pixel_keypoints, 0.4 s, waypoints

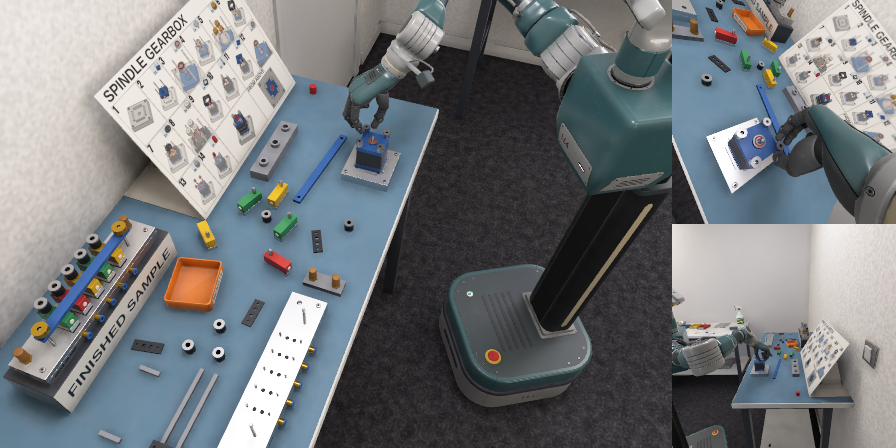R 69 -220 1190, 2 61 79, -97 19 -12, 16, tips 15 32 124, 24 62 125, 6 64 125, -10 40 65, -21 39 59. Base. Camera 915, 0 -61 -79

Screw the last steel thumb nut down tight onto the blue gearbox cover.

R532285502535349503524356499t500504500i500500500m500496500r500500500l500500501
